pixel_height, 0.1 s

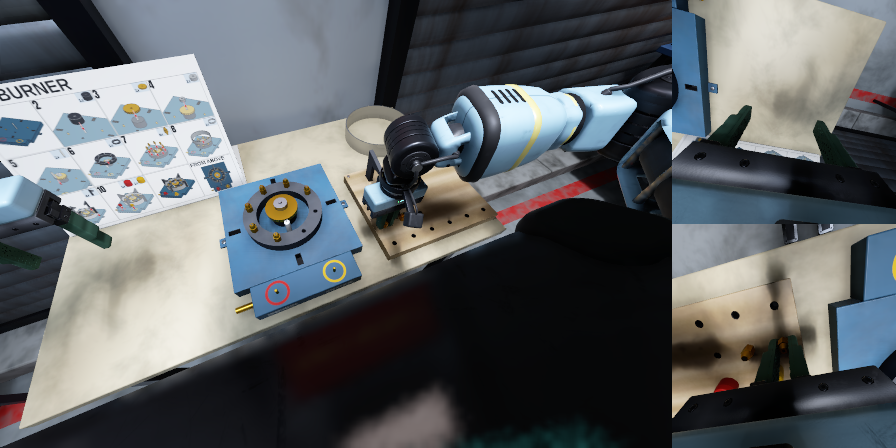R 113 435 279, 0 100 0, -93 0 -37, 13. L -415 313 149, 0 100 0, -93 0 -37, 87. Base. Head -22 58. Camera 449, 0 85 53, 100 0 0

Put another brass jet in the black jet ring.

R384220020500500500487 L065249136 B500500500 E500500
